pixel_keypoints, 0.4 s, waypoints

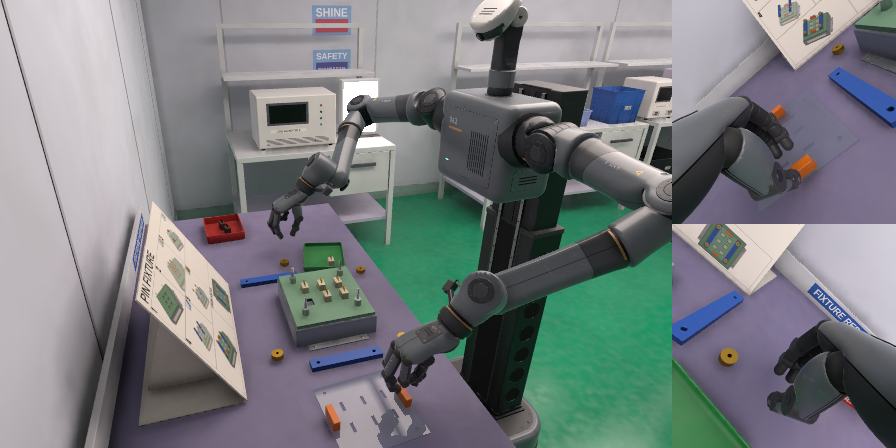R -149 25 1348, -5 91 42, -94 10 -33, 21, tips 17 28 123, 25 66 125, 6 66 125, -13 40 67. L 128 290 835, -13 91 39, 95 -1 33, 24, tips 17 -27 124, 25 -67 124, 6 -67 124, -13 -41 66. Camera 1521, 0 -90 -43

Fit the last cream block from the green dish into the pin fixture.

R497480445501536445487537449t500500500i500500500m500500500r500500500 L580652500579729501556734499t500500500i500500500m500500500r500500500
